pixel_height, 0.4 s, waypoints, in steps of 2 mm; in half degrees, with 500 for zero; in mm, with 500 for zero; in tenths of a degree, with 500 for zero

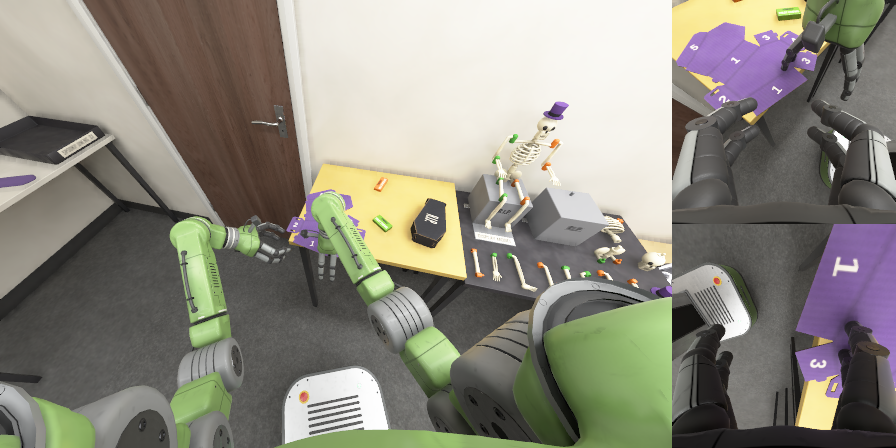R -20 688 392, -1 100 -3, 14 3 99, 126, tips 18 -74 147, 18 76 146, -18 76 146, -18 -74 147. L -177 612 403, 70 64 31, 41 0 -91, 60, tips 18 38 146, 18 -38 147, -18 -38 147, -18 38 147. Base. Camera 1523, 0 78 62, 100 0 0

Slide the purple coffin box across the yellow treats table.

R329258417497500501500t500502501i500494503m500494503r500502501 L280242455500500500501t500499500i500500500m500500500r500500500 B500500500
